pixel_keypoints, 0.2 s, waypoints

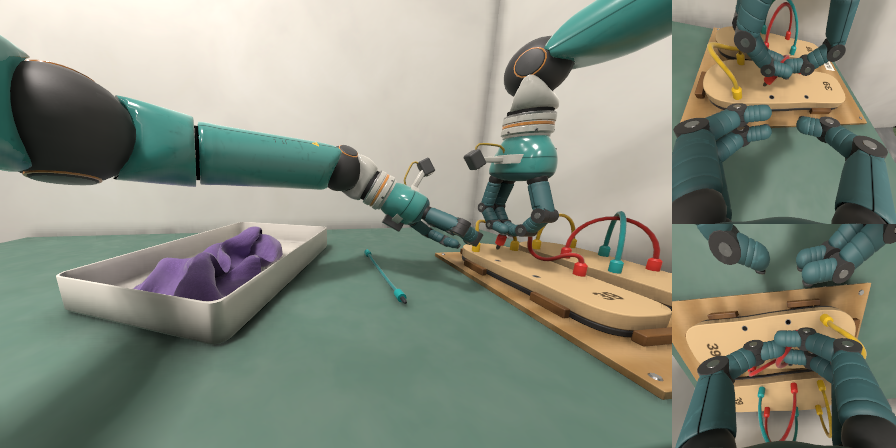R 274 18 360, 0 98 22, -8 -21 97, 0, tips 0 -7 129, 12 -1 129, -12 5 131. L 209 28 360, 86 50 -6, -7 0 -100, 24, tips 0 21 129, 12 -20 130, -12 -20 131. Base. Camera 162, 0 -98 -20

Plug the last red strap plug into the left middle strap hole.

R684411484677532478665525492t500506496i500499499m500494497 L564469499639526490623523504t500500501i500500500m500500500 B500500500
